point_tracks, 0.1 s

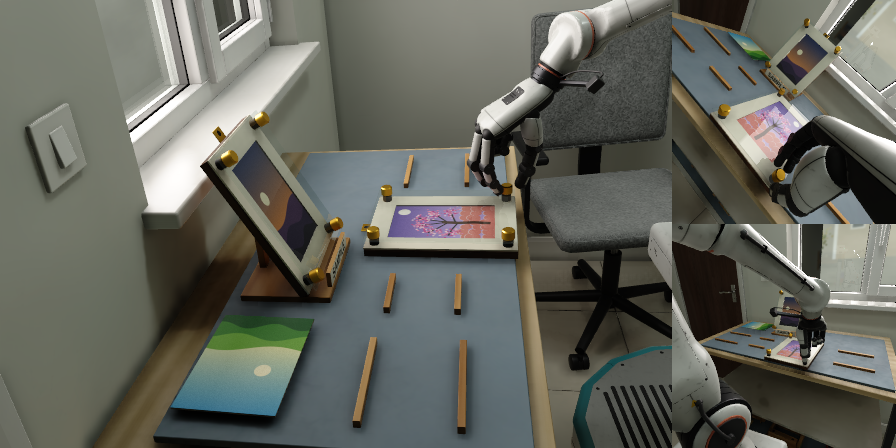R 333 -83 1287, 12 87 48, -99 15 -3, 26, tips 21 43 177, 34 90 178, 9 90 178, -14 57 94, -31 56 84. Base. Camera 632, -10 -88 -47
0: (507.3, 121.9, 1.229)
1: (518.7, 178.6, 1.287)
2: (495.3, 182.1, 1.286)
3: (0.021, 0.043, 0.177)
4: (0.034, 0.090, 0.178)
5: (0.009, 0.090, 0.178)
6: (-0.014, 0.057, 0.094)
7: (-0.031, 0.056, 0.084)
base: (0.000, 0.000, 0.000)

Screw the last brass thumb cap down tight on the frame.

0: (506.9, 121.9, 1.231)
1: (516.8, 177.7, 1.293)
2: (495.9, 183.3, 1.282)
7: (-0.030, 0.056, 0.084)
